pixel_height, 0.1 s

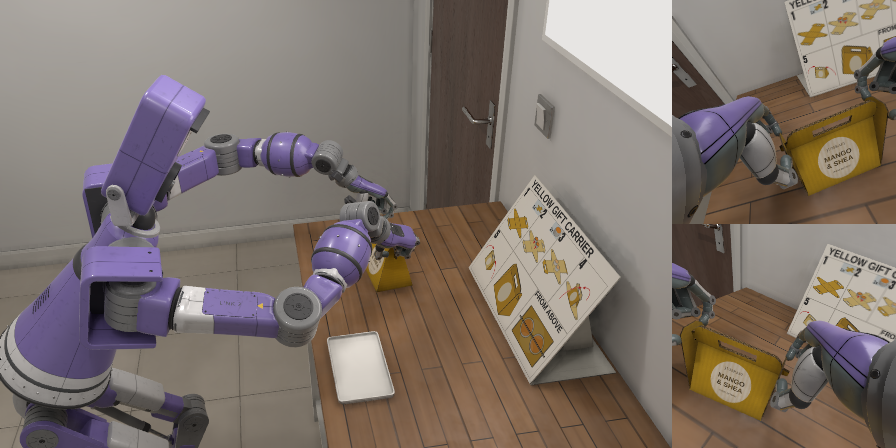R 105 959 1342, -5 95 31, 97 -3 25, 21, tips 16 22 107, 17 71 108, 6 45 63, -10 44 55. L 67 960 1494, 9 96 -28, -97 2 -25, 22, tips 16 -21 106, 17 -71 108, 6 -45 63, -10 -43 56. Base. Camera 1065, -2 54 84, 100 4 0

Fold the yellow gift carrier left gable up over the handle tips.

R395255104500500500485t502510497i501490497m500500500r500500500 L377224104499500499485t501491497i502510496m500501501r500500500 B500500500
